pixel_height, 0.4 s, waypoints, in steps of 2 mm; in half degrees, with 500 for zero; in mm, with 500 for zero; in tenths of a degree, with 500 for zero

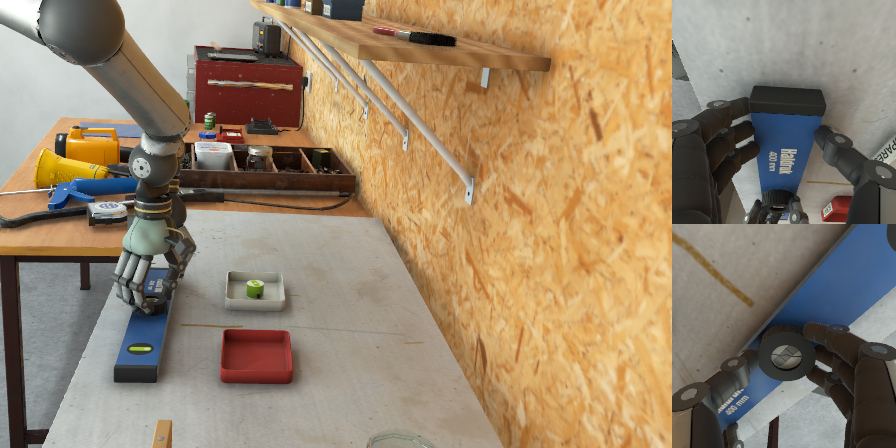R -271 530 1180, 0 100 1, -60 0 -80, 48, tips 0 -32 144, 23 26 146, 0 34 147, -23 28 146. L -296 549 1349, 3 96 -29, 99 0 11, 54, tips 0 37 145, 23 -36 147, 0 -34 147, -23 -29 146. Base. Camera 1320, 2 30 95, 100 -8 0

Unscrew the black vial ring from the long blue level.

R150295395501396499485t500507499i500500500m500490498r500499499 L159270385501500500485t500472493i500520495m500519496r500510499 B500500500
